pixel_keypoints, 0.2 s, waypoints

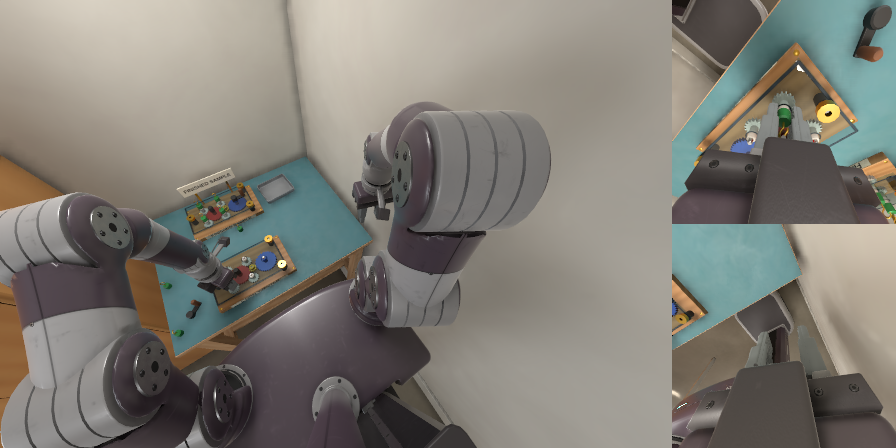R 92 -25 621, 1 53 85, 97 -21 13, 36. L -334 191 702, 0 52 85, -93 -32 20, 18. Base. Camera 764, 0 -52 -85

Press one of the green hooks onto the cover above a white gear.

R538442501 L375570499385584502401594496 B500500500
